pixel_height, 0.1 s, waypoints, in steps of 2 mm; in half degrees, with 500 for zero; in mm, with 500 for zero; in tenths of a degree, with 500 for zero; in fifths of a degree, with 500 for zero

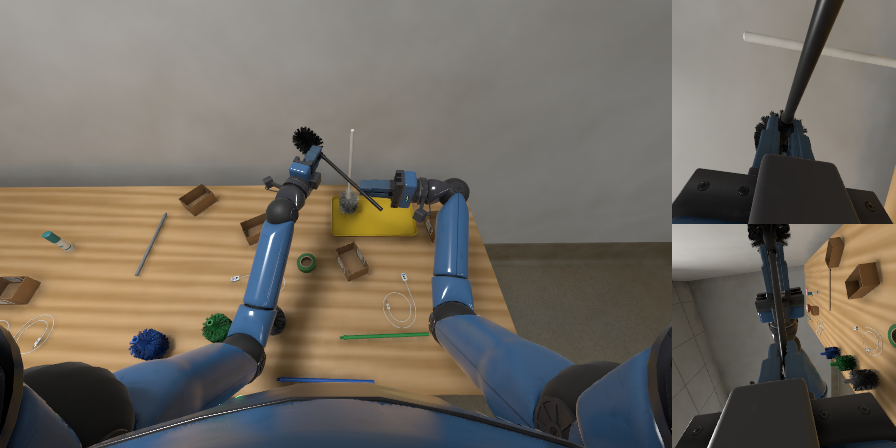R 73 516 475, -100 1 9, 1 100 6, 9. L -57 512 601, 32 -1 95, -2 100 2, 15. Base. Head 0 55. Camera 1641, 0 82 57, 100 0 0

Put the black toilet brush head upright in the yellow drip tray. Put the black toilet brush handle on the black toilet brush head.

R363188560471498537491 L315153565500500500486 B500500499 E499500
